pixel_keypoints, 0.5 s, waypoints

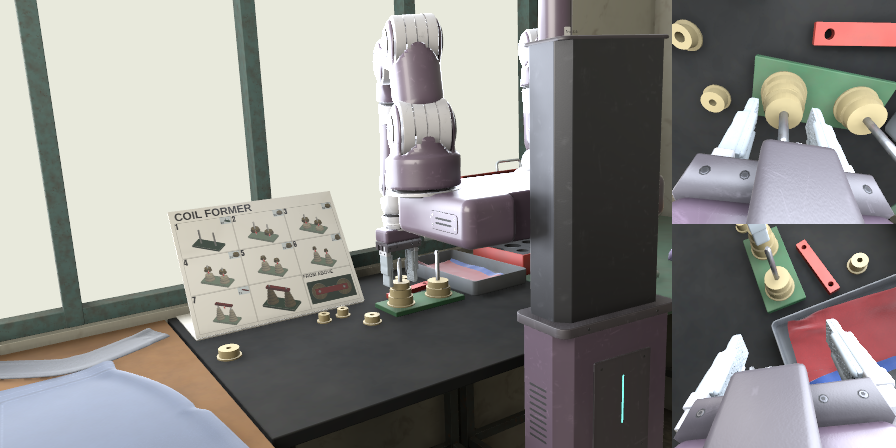R 375 21 1468, -59 80 -7, -30 -13 94, 93. L 150 127 1381, 7 98 19, 87 -15 47, 57. Base. Camera 460, -7 -98 -18

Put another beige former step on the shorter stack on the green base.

R677454500662517500637507500 L557461489
